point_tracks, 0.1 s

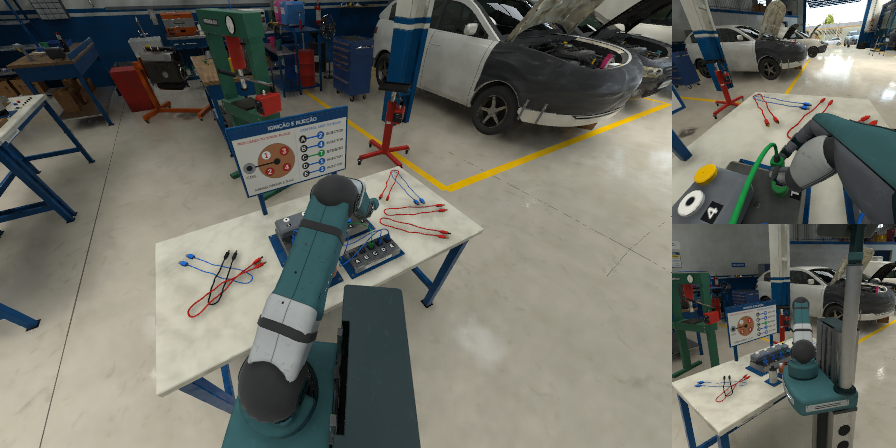R 115 -75 1066, -34 10 93, 90 -26 36, 2, tips 16 34 124, 16 57 125, 7 45 62. Base. Head -85 45. Camera 1628, 0 -71 -71
0: (374.1, 201.0, 0.954)
1: (358.8, 206.7, 1.062)
2: (362.9, 205.6, 1.070)
3: (0.016, 0.034, 0.124)
4: (0.016, 0.057, 0.125)
5: (0.007, 0.045, 0.062)
base: (0.000, 0.000, 0.000)
head: (-1.483, 0.783)

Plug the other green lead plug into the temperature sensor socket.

0: (373.6, 204.5, 0.967)
1: (358.6, 209.7, 1.076)
2: (362.4, 208.6, 1.083)
3: (0.017, 0.047, 0.120)
4: (0.018, 0.045, 0.121)
head: (-1.485, 0.783)
